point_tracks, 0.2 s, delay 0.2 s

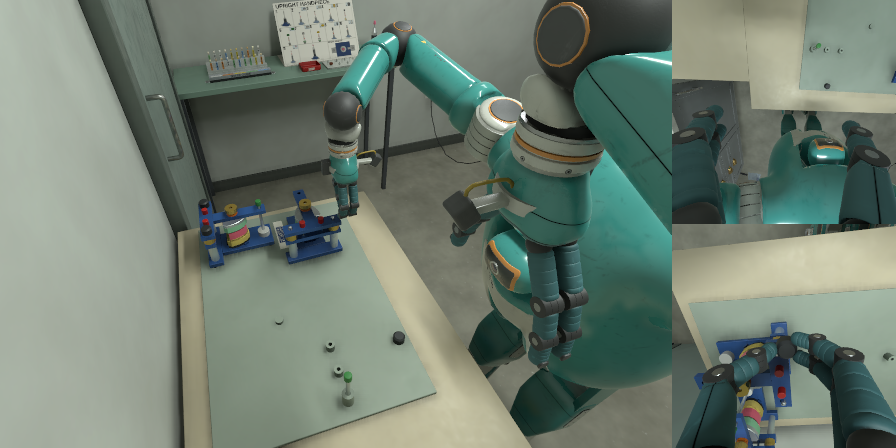R 17 -39 887, 2 75 66, 28 63 -72, 15, tips 0 -16 145, 12 16 147, -12 17 147. L 162 59 383, 2 75 66, -30 -63 72, 126, tips 0 75 145, 12 -74 147, -12 -74 147. Base. Camera 707, -2 -75 -66
0: (341.9, 161.7, 0.808)
1: (340.2, 201.8, 0.900)
2: (344.6, 210.8, 0.875)
3: (0.000, -0.016, 0.145)
4: (0.012, 0.016, 0.147)
5: (-0.012, 0.017, 0.147)
10: (538.3, 184.4, 0.303)
11: (459.5, 235.1, 0.435)
12: (550.4, 345.9, 0.330)
13: (0.000, 0.075, 0.145)
14: (0.012, -0.074, 0.147)
15: (-0.012, -0.074, 0.147)
base: (0.000, 0.000, 0.000)

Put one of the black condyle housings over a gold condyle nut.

0: (331.0, 162.7, 0.818)
1: (331.2, 204.0, 0.904)
2: (333.6, 209.3, 0.890)
3: (0.000, -0.006, 0.141)
4: (0.012, 0.007, 0.144)
5: (-0.012, 0.009, 0.144)
10: (538.1, 184.0, 0.303)
11: (459.5, 234.9, 0.435)
12: (550.3, 345.6, 0.330)
